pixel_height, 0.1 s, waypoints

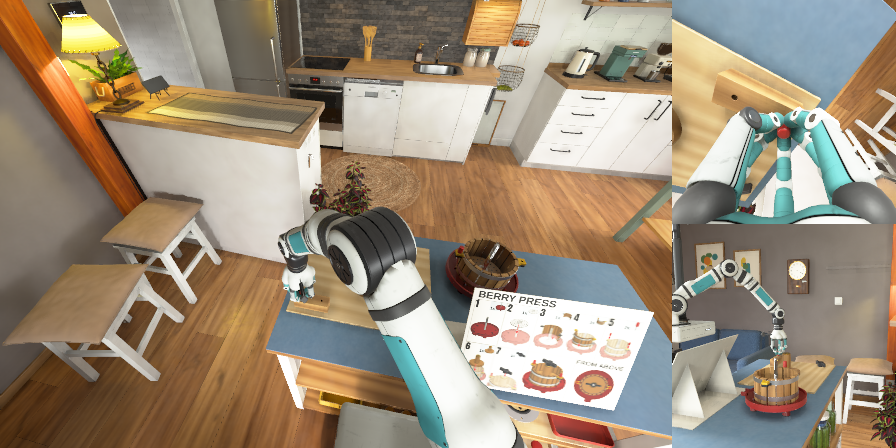R -116 803 505, 0 100 0, -79 0 62, 10, tips 0 -13 145, 12 -4 145, 8 10 146, -7 10 145, -12 -4 146. Base. Camera 877, 0 69 73, 100 0 0

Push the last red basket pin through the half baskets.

R300289092502501499490t500516491i478507485m486481484r513482485l523508484 B500500500
